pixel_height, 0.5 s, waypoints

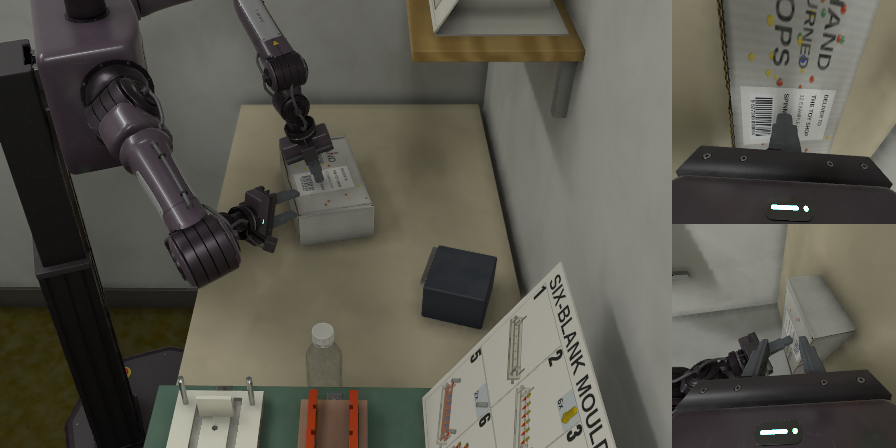R -113 1027 1314, 66 25 71, -17 97 -18, 40. L -60 1071 1478, 25 97 5, 94 -26 21, 0. Base. Camera 1174, -1 64 77, 100 2 0

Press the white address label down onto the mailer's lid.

R290203147 L308176104500500500501 B500500500
